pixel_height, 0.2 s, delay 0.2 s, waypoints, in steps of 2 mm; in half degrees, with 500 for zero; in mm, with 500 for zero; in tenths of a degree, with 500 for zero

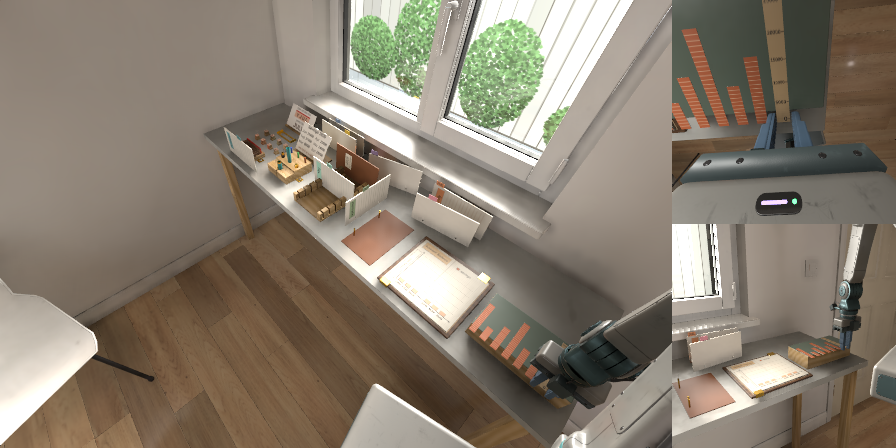R 443 721 181, 0 100 0, 67 0 -74, 22. Base. Camera 1540, 0 74 67, 100 0 0

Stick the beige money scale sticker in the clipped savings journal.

R542386410500501499493
